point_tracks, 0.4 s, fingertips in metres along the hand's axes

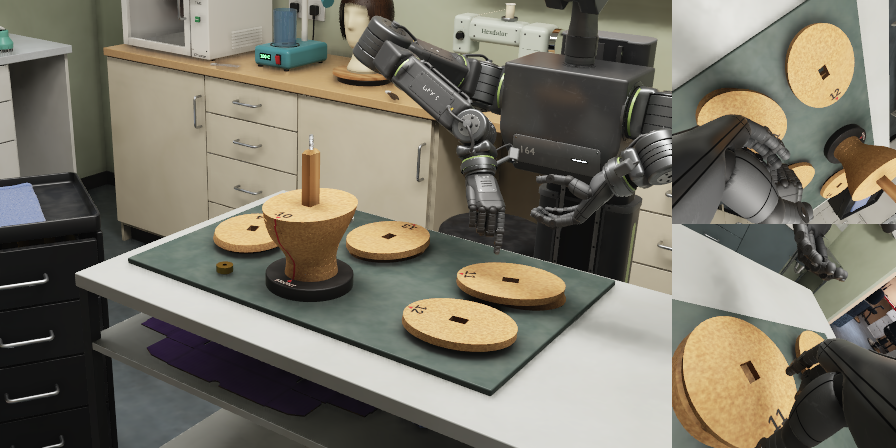R 278 27 1699, -2 93 35, 15 35 -92, 54, tips 13 -6 104, 13 85 105, 5 36 63, -8 34 56, -18 33 50. L 338 -44 1550, -91 -20 36, 7 -94 -34, 45, tips 13 -11 105, 17 -68 105, 3 -68 106, -11 -68 102, -23 -70 92. Base. Camera 1591, 2 -93 -36
0: (493.9, 174.9, 1.656)
1: (482.2, 230.7, 1.733)
2: (494.6, 245.8, 1.665)
3 thumb: (0.013, -0.006, 0.104)
4 index: (0.013, 0.085, 0.105)
5 middle: (0.005, 0.036, 0.063)
6 ring: (-0.008, 0.034, 0.056)
7 little: (-0.018, 0.033, 0.050)
10: (613.4, 210.2, 1.507)
11: (542.3, 177.4, 1.540)
12: (536.7, 214.7, 1.561)
13 thumb: (0.013, -0.011, 0.105)
14 index: (0.017, -0.068, 0.105)
15 middle: (0.003, -0.068, 0.106)
16 ring: (-0.011, -0.068, 0.102)
17 little: (-0.023, -0.070, 0.092)
base: (0.000, 0.000, 0.000)

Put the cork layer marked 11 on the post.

0: (501.5, 185.4, 1.664)
1: (489.7, 240.4, 1.741)
2: (502.4, 255.9, 1.673)
3 thumb: (0.013, -0.007, 0.104)
4 index: (0.013, 0.084, 0.105)
6 ring: (-0.008, 0.034, 0.055)
10: (613.4, 210.0, 1.507)
11: (542.3, 177.2, 1.540)
12: (536.7, 214.6, 1.561)
13 thumb: (0.013, -0.010, 0.105)
